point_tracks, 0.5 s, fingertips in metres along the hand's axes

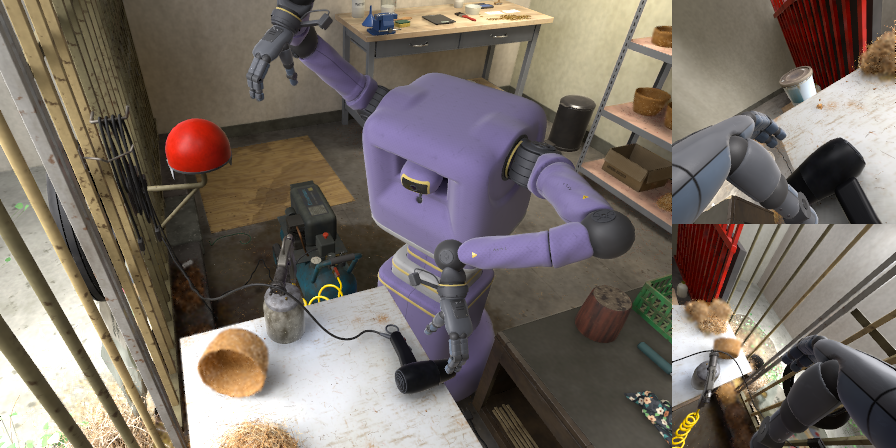R -129 -294 958, 0 78 62, -70 44 -56, 83, tips 17 -11 104, 26 92 107, 7 92 107. L 228 269 973, -21 82 53, -35 -57 74, 83, tips 17 11 104, 26 -92 107, 7 -92 107. Camera 923, 0 -78 -62
0: (269.9, 26.2, 0.884)
1: (292.8, 79.1, 0.987)
2: (255.7, 92.2, 0.929)
3 thumb: (0.017, -0.011, 0.104)
4 index: (0.026, 0.092, 0.107)
5 middle: (0.007, 0.092, 0.107)
10: (459.8, 307.1, 0.910)
11: (427.9, 329.1, 1.011)
12: (452.8, 365.9, 0.935)
13 thumb: (0.017, 0.011, 0.104)
14 index: (0.026, -0.092, 0.107)
15 middle: (0.007, -0.092, 0.107)

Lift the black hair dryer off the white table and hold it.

10: (456.4, 314.7, 0.921)
11: (426.9, 338.2, 1.017)
12: (447.6, 369.1, 0.954)
13 thumb: (0.017, -0.001, 0.107)
14 index: (0.026, -0.082, 0.107)
15 middle: (0.007, -0.084, 0.107)
